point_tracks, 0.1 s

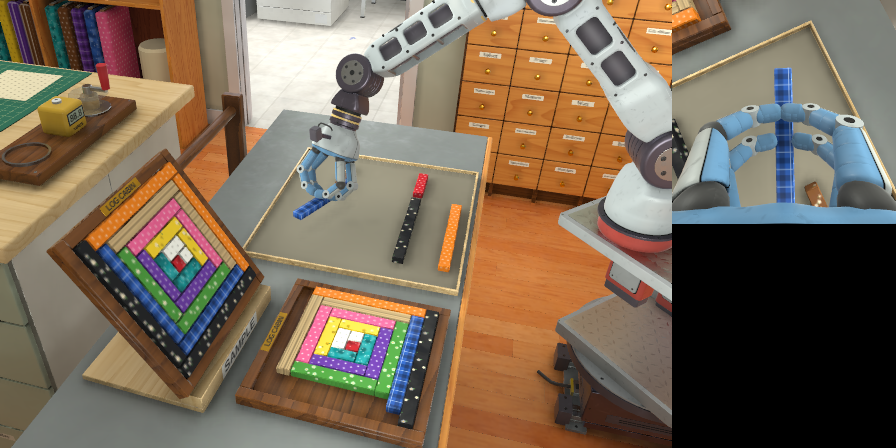R -35 -54 1268, -32 93 19, -78 -37 50, 0, tips 18 -9 131, 18 4 131, -18 16 131, -18 -16 131. Base. Camera 758, 2 -82 -58
0: (337.2, 139.5, 1.246)
1: (321.7, 198.0, 1.263)
2: (314.1, 194.5, 1.274)
3: (0.018, -0.009, 0.131)
4: (0.018, 0.004, 0.131)
5: (-0.018, 0.016, 0.131)
6: (-0.018, -0.016, 0.131)
base: (0.000, 0.000, 0.000)

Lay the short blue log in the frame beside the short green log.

0: (340.5, 154.5, 1.196)
1: (320.1, 213.6, 1.216)
2: (313.1, 209.1, 1.228)
3: (0.018, -0.007, 0.130)
4: (0.018, 0.001, 0.129)
5: (-0.018, 0.012, 0.130)
6: (-0.018, -0.012, 0.129)
